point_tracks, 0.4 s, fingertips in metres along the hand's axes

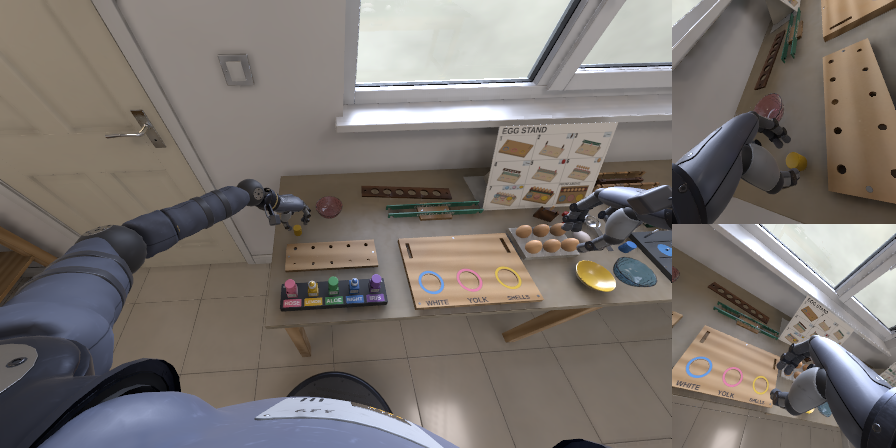R 436 21 441, 0 61 79, 16 -78 60, 29, tips 15 25 124, 23 69 125, 6 69 125, -10 40 66, -22 39 59. L -133 -1 838, 0 61 79, -83 44 -33, 40, tips 15 -19 124, 24 -74 125, 6 -74 126, -10 -40 66, -22 -40 59. Base. Head 9 53. Camera 1505, 0 -61 -79
0: (645.7, 185.8, 0.345)
1: (584.5, 246.0, 0.426)
2: (572.5, 223.7, 0.455)
3 thumb: (0.015, 0.025, 0.124)
4 index: (0.023, 0.069, 0.125)
5 middle: (0.006, 0.069, 0.125)
6 ring: (-0.010, 0.040, 0.066)
7 little: (-0.022, 0.039, 0.059)
10: (290.8, 198.5, 0.742)
11: (288.1, 226.7, 0.828)
12: (303.7, 219.0, 0.848)
13 thumb: (0.015, -0.019, 0.124)
14 index: (0.024, -0.074, 0.125)
15 middle: (0.006, -0.074, 0.126)
16 ring: (-0.010, -0.040, 0.066)
17 little: (-0.022, -0.040, 0.059)
base: (0.000, 0.000, 0.000)
head: (0.155, 0.918)

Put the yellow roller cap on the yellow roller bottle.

0: (645.5, 185.9, 0.346)
1: (584.4, 246.0, 0.426)
2: (572.4, 223.8, 0.456)
7 little: (-0.021, 0.039, 0.059)
10: (291.2, 200.5, 0.753)
11: (288.4, 228.1, 0.838)
12: (303.8, 220.5, 0.858)
16 ring: (-0.010, -0.040, 0.065)
17 little: (-0.021, -0.039, 0.058)
